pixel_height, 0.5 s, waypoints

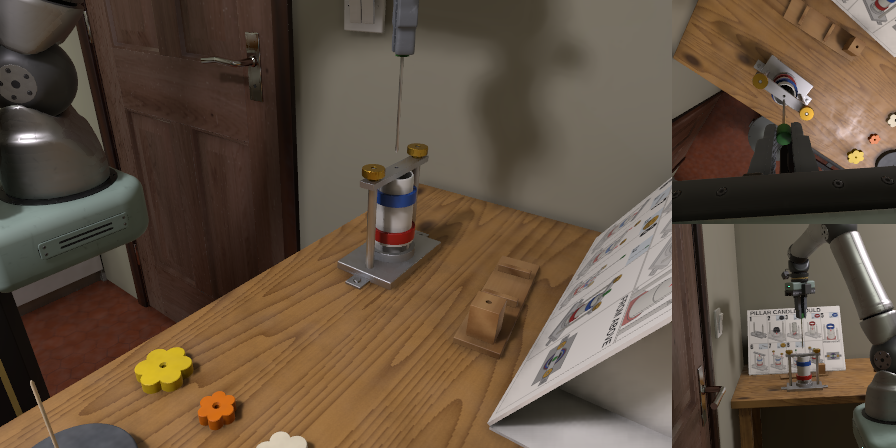R 76 66 578, 0 100 -1, 5 -1 -100, 14. Camera 349, 0 46 89, 100 0 0

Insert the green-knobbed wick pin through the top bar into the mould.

R400105213500500500493
